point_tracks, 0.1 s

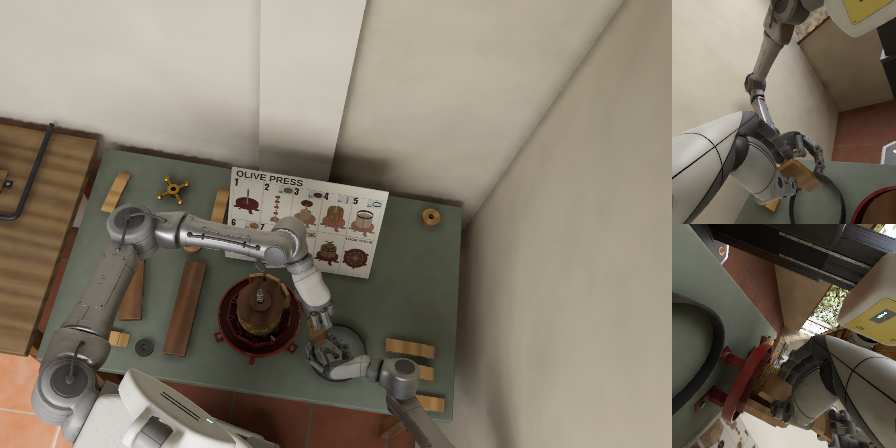R -40 301 1663, -55 -64 53, -83 46 -31, 29, tips 15 28 133, 25 73 135, 7 74 135, -11 47 60. L -54 230 1587, 5 61 79, -55 -64 53, 26, tips 15 -28 134, 25 -68 135, 7 -72 135, -11 -43 71. Base. Camera 1769, 11 -42 -90
0: (345.7, 376.8, 1.599)
1: (327.5, 335.9, 1.671)
2: (311.4, 345.8, 1.656)
3: (0.015, 0.028, 0.133)
4: (0.025, 0.073, 0.135)
5: (0.007, 0.074, 0.135)
6: (-0.011, 0.047, 0.060)
10: (308.9, 291.2, 1.493)
11: (307.8, 310.4, 1.599)
12: (317.8, 324.0, 1.575)
13: (0.015, -0.028, 0.134)
14: (0.025, -0.068, 0.135)
15: (0.007, -0.072, 0.135)
16: (-0.011, -0.043, 0.071)
base: (0.000, 0.000, 0.000)

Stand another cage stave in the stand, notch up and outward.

0: (345.6, 376.7, 1.600)
1: (325.0, 337.3, 1.669)
2: (313.7, 344.2, 1.658)
3: (0.015, 0.057, 0.123)
4: (0.023, 0.057, 0.130)
5: (0.006, 0.059, 0.129)
6: (-0.011, 0.046, 0.060)
10: (308.9, 291.4, 1.493)
11: (308.7, 311.7, 1.598)
12: (317.1, 323.1, 1.577)
13: (0.016, -0.032, 0.134)
14: (0.025, -0.064, 0.135)
15: (0.007, -0.068, 0.135)
16: (-0.011, -0.044, 0.070)
